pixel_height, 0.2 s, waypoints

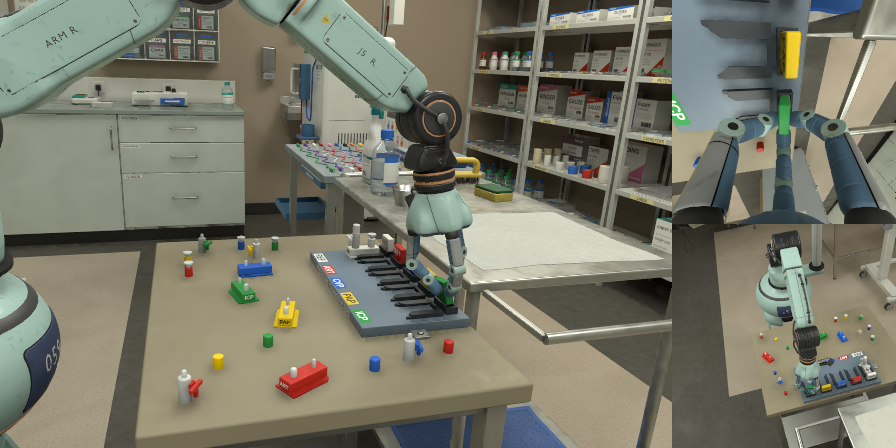R 177 316 775, 19 98 -3, 95 -19 -23, 10, tips 0 -13 146, 11 7 146, -11 6 145. Base. Camera 374, 1 28 96, 100 -4 0

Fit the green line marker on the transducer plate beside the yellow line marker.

R446287053501500507490t500509496i491490494m506496497 B500500500
